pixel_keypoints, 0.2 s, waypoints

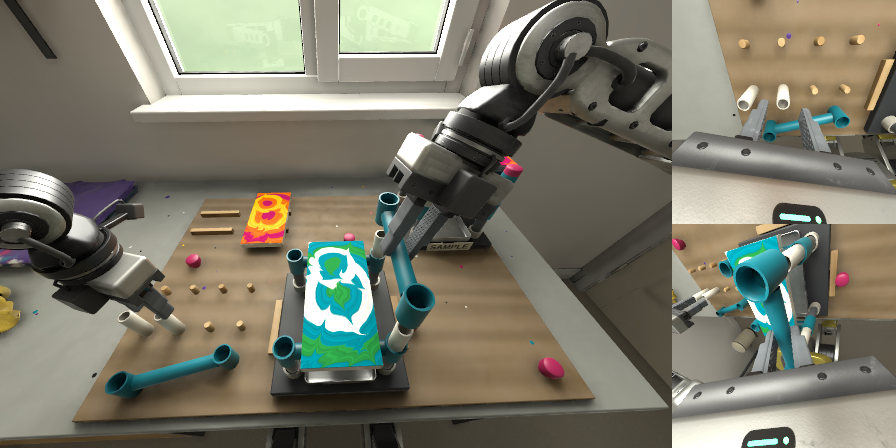R 80 29 282, -39 79 47, 91 27 30, 20. L -300 134 362, 0 71 70, 97 15 -16, 44. Base. Head -2 45. Camera 463, 0 -71 -71

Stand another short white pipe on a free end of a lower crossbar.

R620421536555543538568548516 L259557499 B500500500
